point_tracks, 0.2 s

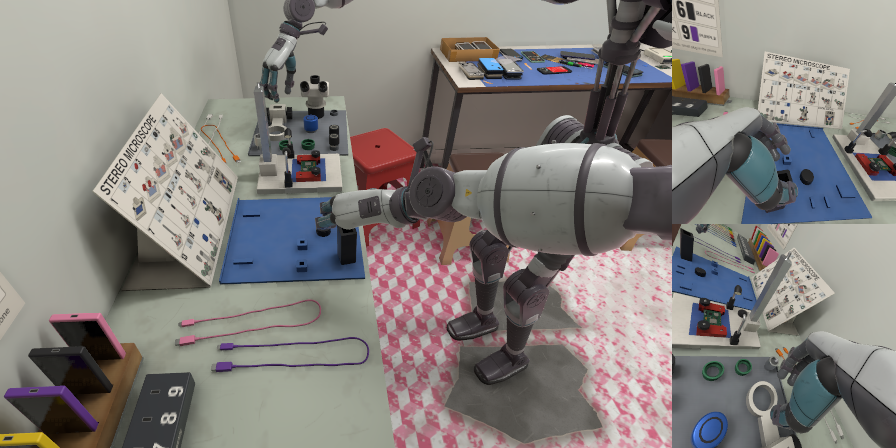R -178 -425 1305, -5 72 69, -62 52 -59, 43, tips 21 26 153, 34 90 155, 9 89 155. L 24 -19 852, -14 14 98, 98 -15 16, 46, tips 21 -25 153, 34 -91 155, 9 -92 155. Base. Camera 1478, -1 -76 -65
0: (277.8, 53.5, 1.223)
1: (286.4, 88.0, 1.324)
2: (272.7, 94.4, 1.287)
3: (0.021, 0.026, 0.153)
4: (0.034, 0.090, 0.155)
5: (0.009, 0.089, 0.155)
10: (357.6, 203.5, 0.734)
11: (361.6, 211.8, 0.857)
12: (331.0, 216.4, 0.847)
13: (0.021, -0.025, 0.153)
14: (0.034, -0.091, 0.155)
15: (0.009, -0.092, 0.155)
base: (0.000, 0.000, 0.000)

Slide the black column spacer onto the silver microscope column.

0: (272.2, 54.5, 1.228)
1: (282.8, 89.6, 1.325)
2: (268.5, 95.7, 1.289)
4: (0.034, 0.089, 0.154)
5: (0.009, 0.090, 0.154)
10: (357.9, 203.4, 0.734)
11: (362.0, 211.7, 0.858)
12: (331.2, 216.3, 0.847)
